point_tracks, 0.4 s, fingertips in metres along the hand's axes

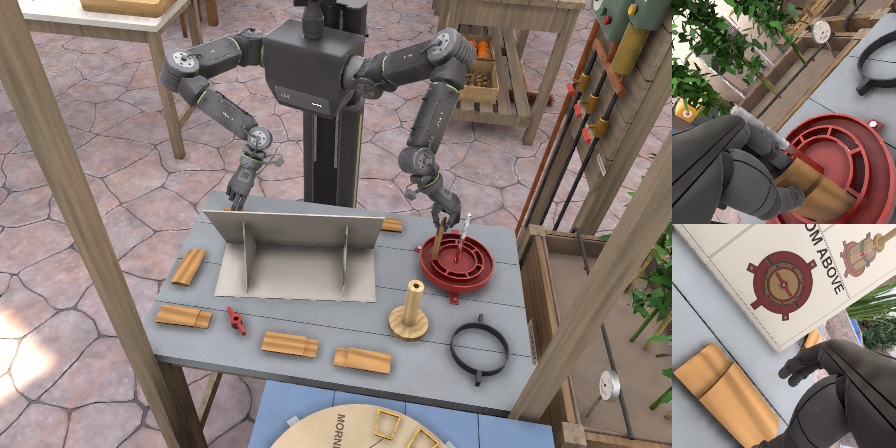R -283 -60 1519, -35 63 69, -18 68 -71, 64, tips 13 1 104, 20 78 106, 6 78 105, -9 34 55, -18 33 50. L 279 4 1353, -3 73 68, -95 -23 21, 7, tips 12 -27 105, 20 -46 107, 5 -47 105, -9 -36 47, -19 -35 43. Base. Camera 1837, 3 -72 -69
0: (248.4, 174.0, 1.436)
1: (243.1, 193.3, 1.549)
2: (234.2, 212.0, 1.489)
3 thumb: (0.013, 0.001, 0.104)
4 index: (0.020, 0.078, 0.106)
5 middle: (0.006, 0.078, 0.105)
6 ring: (-0.009, 0.034, 0.055)
7 little: (-0.018, 0.033, 0.050)
10: (450.1, 189.1, 1.271)
11: (436.7, 223.4, 1.356)
12: (446.8, 225.7, 1.350)
13 thumb: (0.012, -0.027, 0.105)
14 index: (0.020, -0.046, 0.107)
15 middle: (0.005, -0.047, 0.105)
16 ring: (-0.009, -0.036, 0.047)
17 little: (-0.019, -0.035, 0.043)
base: (0.000, 0.000, 0.000)

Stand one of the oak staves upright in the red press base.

0: (248.3, 174.0, 1.436)
1: (243.1, 193.2, 1.549)
2: (234.1, 212.0, 1.489)
7 little: (-0.018, 0.032, 0.050)
10: (452.7, 171.8, 1.235)
11: (435.6, 207.4, 1.322)
12: (452.6, 211.2, 1.313)
13 thumb: (0.012, -0.018, 0.104)
14 index: (0.019, -0.058, 0.105)
15 middle: (0.005, -0.058, 0.105)
16 ring: (-0.009, -0.036, 0.050)
17 little: (-0.018, -0.033, 0.045)
